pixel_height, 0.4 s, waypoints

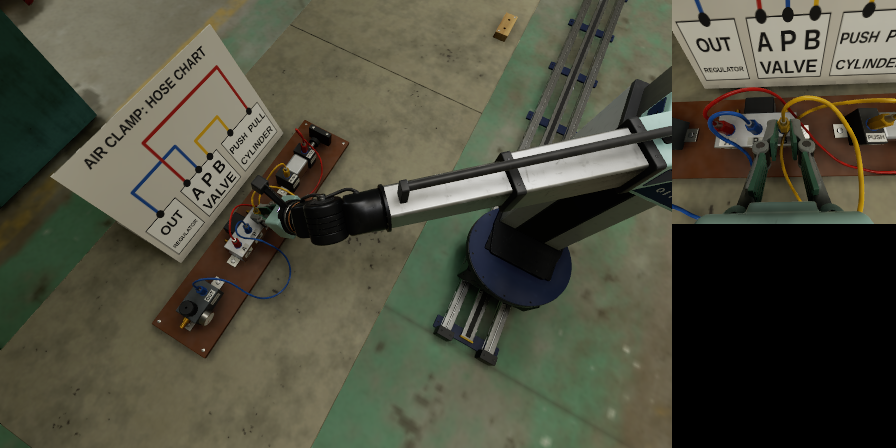R -135 716 300, -62 70 34, 49 2 87, 15. Base. Camera 793, 4 93 36, 100 -4 0

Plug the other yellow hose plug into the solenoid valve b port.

R261215059499501497485 B499500500
